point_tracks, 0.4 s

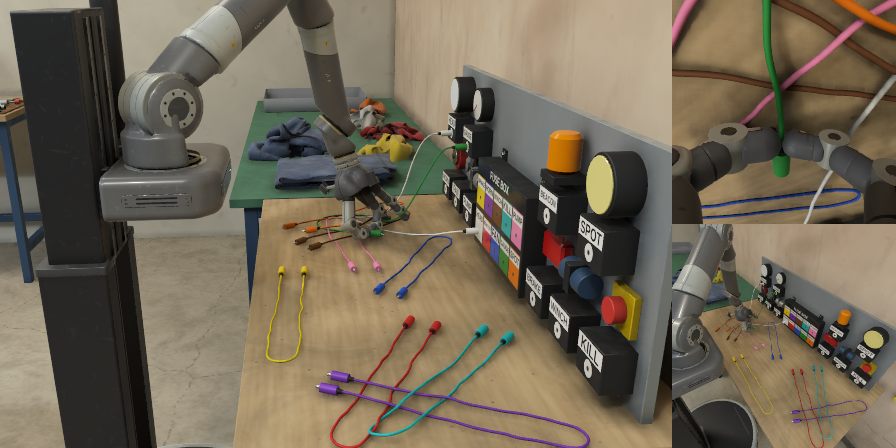R 84 27 1676, 31 94 16, 60 -33 73, 0, tips 0 -15 157, 30 119 161, 0 9 159, -30 116 164. Base. Camera 573, -1 -95 -32
0: (354.5, 187.4, 1.657)
1: (367.1, 235.4, 1.669)
2: (371.8, 232.6, 1.684)
3: (0.000, -0.015, 0.157)
4: (0.030, 0.119, 0.161)
5: (0.000, 0.009, 0.159)
6: (-0.030, 0.116, 0.164)
base: (0.000, 0.000, 0.000)

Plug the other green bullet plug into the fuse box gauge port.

0: (351.8, 164.7, 1.607)
1: (366.3, 213.7, 1.623)
2: (370.2, 210.9, 1.639)
3: (0.000, -0.009, 0.155)
4: (0.030, 0.107, 0.170)
5: (0.000, 0.000, 0.155)
6: (-0.030, 0.103, 0.173)
